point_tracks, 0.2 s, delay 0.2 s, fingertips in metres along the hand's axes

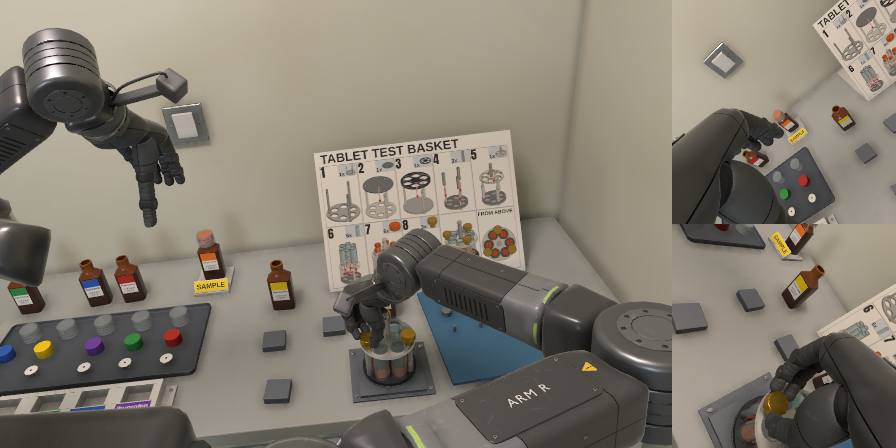R 51 183 878, 11 85 51, -56 -37 74, 18, tips 14 30 124, 24 63 125, 6 63 124, -10 43 56, -22 42 51. L -234 -38 727, 12 85 51, -2 52 -85, 96, tips 15 12 123, 21 -106 124, 4 -106 125, -13 -107 122, -28 -104 102. Base. Camera 721, -11 -85 -51
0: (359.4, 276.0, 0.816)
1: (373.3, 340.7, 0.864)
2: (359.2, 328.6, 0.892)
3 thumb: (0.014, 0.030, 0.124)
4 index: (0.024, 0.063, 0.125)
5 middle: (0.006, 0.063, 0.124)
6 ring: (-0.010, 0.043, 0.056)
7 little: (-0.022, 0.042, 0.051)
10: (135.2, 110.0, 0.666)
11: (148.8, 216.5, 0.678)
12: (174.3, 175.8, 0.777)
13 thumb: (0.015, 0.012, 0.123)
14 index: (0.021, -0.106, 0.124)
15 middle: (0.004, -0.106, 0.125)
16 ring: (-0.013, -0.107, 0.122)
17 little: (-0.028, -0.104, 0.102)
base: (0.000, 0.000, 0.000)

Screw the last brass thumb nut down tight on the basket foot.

0: (359.4, 276.0, 0.817)
1: (376.6, 339.1, 0.866)
2: (355.7, 330.0, 0.890)
3 thumb: (0.014, 0.028, 0.124)
4 index: (0.024, 0.065, 0.125)
5 middle: (0.006, 0.064, 0.125)
6 ring: (-0.010, 0.042, 0.056)
7 little: (-0.022, 0.041, 0.052)
10: (134.9, 110.0, 0.665)
11: (148.6, 216.5, 0.677)
12: (174.1, 175.8, 0.777)
